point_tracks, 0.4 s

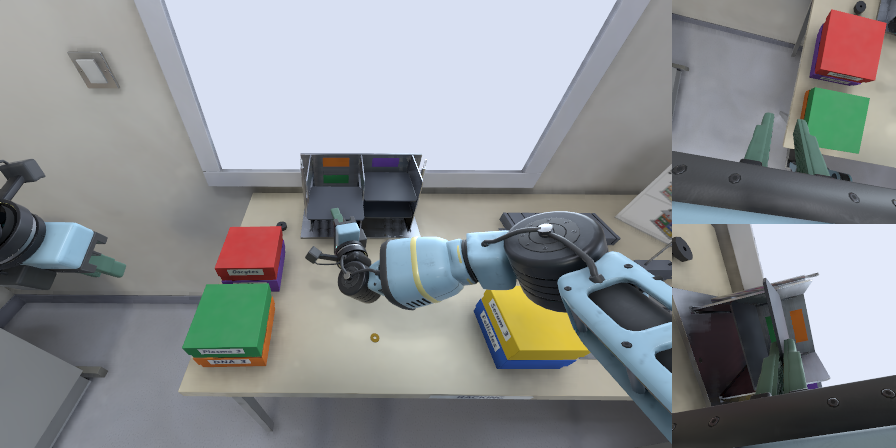R -1 -24 678, -24 -67 70, 0 -72 -69, 3. L -344 67 398, 0 40 92, 100 1 -1, 24. Base. Head 0 44. Camera 592, 0 -72 -69
0: (347.6, 248.7, 0.594)
1: (334.6, 216.8, 0.686)
2: (334.6, 210.2, 0.670)
10: (14.9, 240.1, 0.288)
11: (118.0, 268.2, 0.398)
12: (88.7, 267.8, 0.398)
base: (0.000, 0.000, 0.000)
head: (-0.001, 0.768)

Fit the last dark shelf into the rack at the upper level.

0: (346.7, 228.6, 0.641)
1: (334.5, 200.8, 0.731)
2: (334.5, 195.0, 0.717)
10: (14.6, 240.2, 0.288)
11: (117.8, 268.2, 0.398)
12: (88.6, 267.8, 0.398)
head: (-0.003, 0.768)
